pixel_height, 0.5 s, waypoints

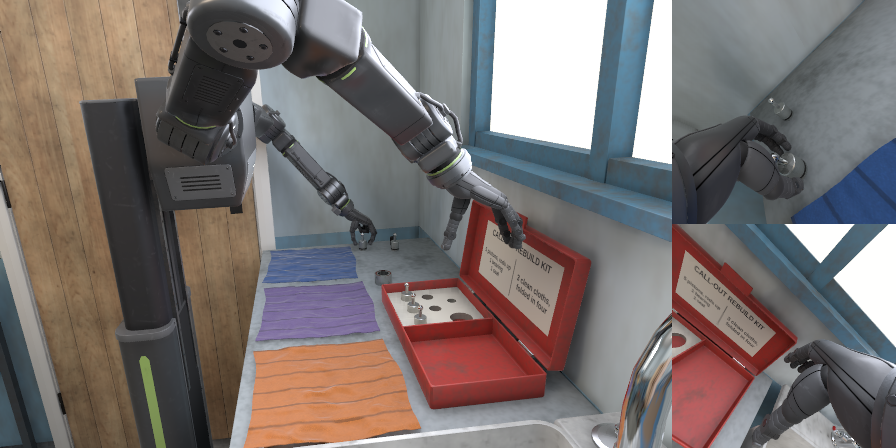R 206 229 643, 0 100 0, 100 0 10, 81, tips 13 -10 103, 18 89 104, 3 90 105, -11 90 102, -24 88 86. L 66 484 1412, 0 100 0, -99 0 -10, 36, tips 13 -15 105, 20 -64 106, 5 -64 106, -9 -34 55, -18 -32 50. Base. Camera 514, -1 28 96, 100 5 0

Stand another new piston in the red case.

R477240285500500500500 L362241029500500500486t500494500i500508500m501508500r500500500l500500499
